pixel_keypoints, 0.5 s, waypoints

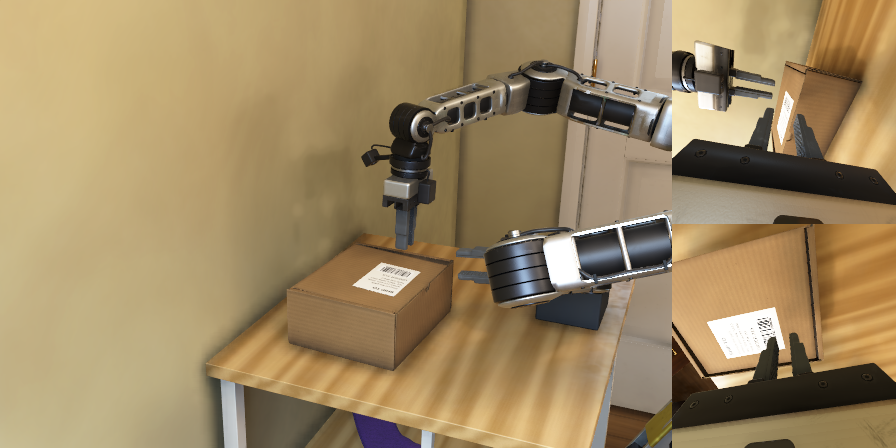R 121 28 1414, -3 94 34, 46 -29 84, 17. L 218 68 1361, -86 -3 52, 13 96 27, 29. Base. Camera 652, 0 -94 -34

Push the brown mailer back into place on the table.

R599379509581484499591470519 L687589511620601507617565508 B500500500
